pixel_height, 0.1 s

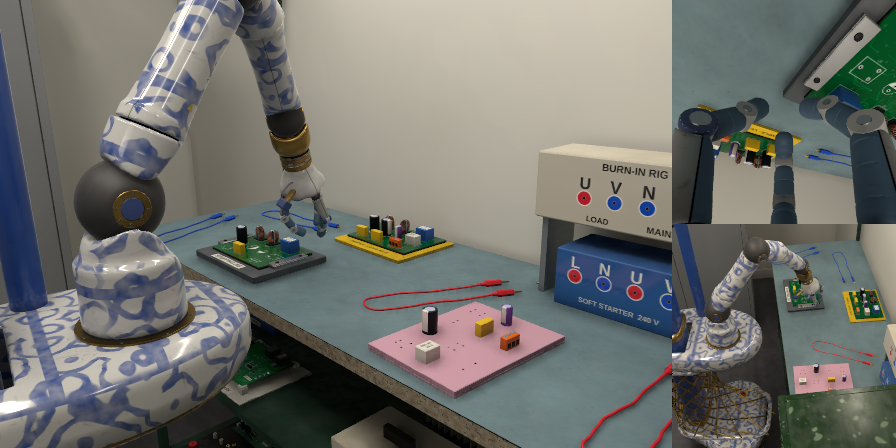R -59 345 1196, 15 94 31, -64 -14 75, 31, tips 0 -24 146, 21 12 146, -20 12 146. Base. Camera 444, -1 27 96, 100 3 0

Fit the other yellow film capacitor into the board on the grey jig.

R333233100496502497501t500500500i500500500m500500500 B500500500
